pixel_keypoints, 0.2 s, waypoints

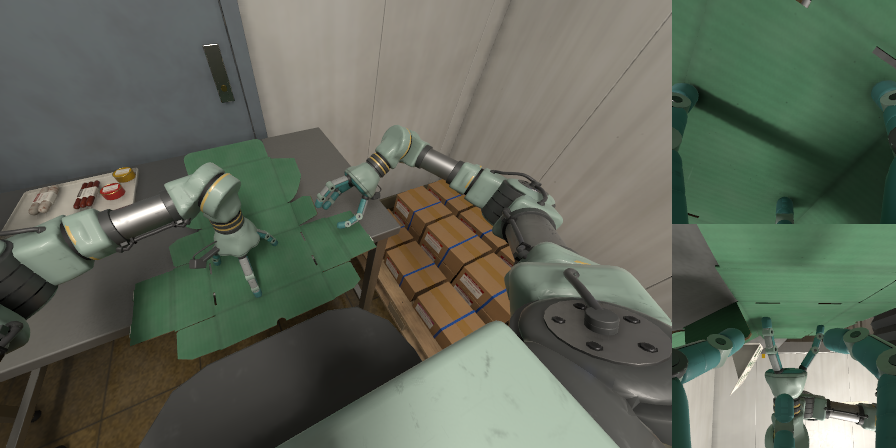R -16 -35 622, -73 67 13, 18 37 -91, 74, tips 0 -45 147, 39 22 147, -38 23 147. L -213 99 597, 0 67 75, -100 -7 7, 142, tips 0 83 146, 70 -43 147, -73 -41 146. Base. Camera 526, 0 -66 -75

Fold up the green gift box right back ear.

R542448377499482417508519413t500500500i500500500m500500500 L394503465381551468442559463t500491503i501503500m505499502 B500500500
